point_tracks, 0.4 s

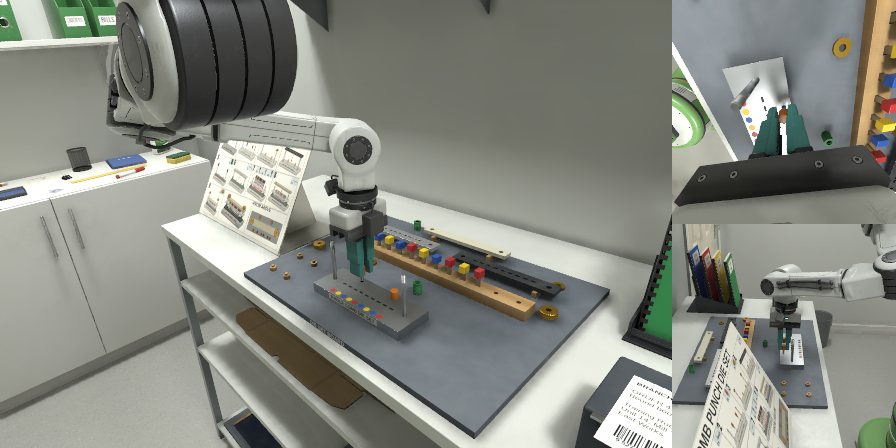R 46 78 764, 8 91 40, 76 -31 58, 12. Base. Camera 443, -7 -91 -40
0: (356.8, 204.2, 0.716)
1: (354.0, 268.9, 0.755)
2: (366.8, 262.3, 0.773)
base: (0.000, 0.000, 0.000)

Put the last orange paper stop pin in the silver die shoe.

0: (356.7, 205.3, 0.718)
1: (356.0, 268.5, 0.760)
2: (364.1, 264.4, 0.772)
